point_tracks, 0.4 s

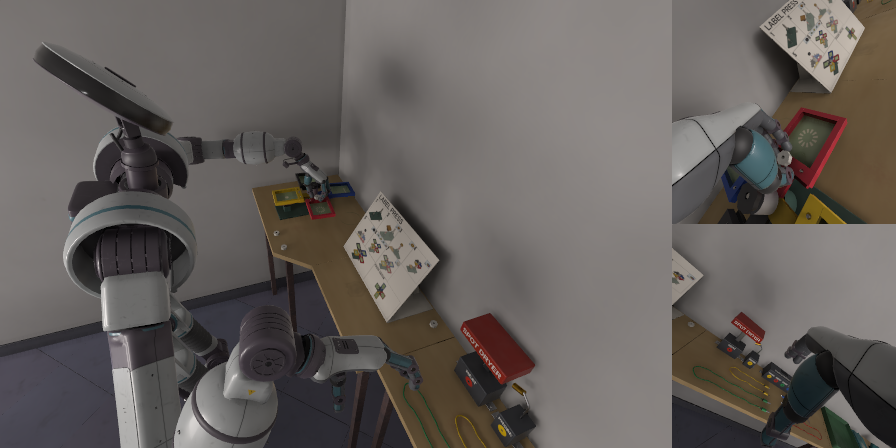R 70 307 635, 31 83 47, 93 -36 2, 119, tips 21 -14 152, 30 130 154, 6 130 155. L -93 -135 1625, -4 78 62, -96 -19 18, 23, tips 20 -36 153, 35 -82 154, 8 -78 153. Base. Camera 1019, 3 -78 -62
0: (354.4, 346.0, 0.579)
1: (338.1, 402.6, 0.634)
2: (407.6, 374.4, 0.637)
3: (0.021, -0.014, 0.152)
4: (0.030, 0.130, 0.154)
5: (0.006, 0.130, 0.155)
10: (315.6, 172.5, 1.550)
11: (311.2, 193.7, 1.629)
12: (319.9, 195.4, 1.621)
13: (0.020, -0.036, 0.153)
14: (0.035, -0.082, 0.154)
15: (0.008, -0.078, 0.153)
base: (0.000, 0.000, 0.000)

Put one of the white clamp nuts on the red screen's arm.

0: (354.5, 346.0, 0.579)
1: (338.1, 402.6, 0.634)
2: (407.6, 374.5, 0.637)
10: (315.6, 171.1, 1.544)
11: (310.9, 192.4, 1.623)
12: (320.0, 194.2, 1.614)
13: (0.020, -0.035, 0.153)
14: (0.035, -0.080, 0.154)
15: (0.009, -0.081, 0.154)
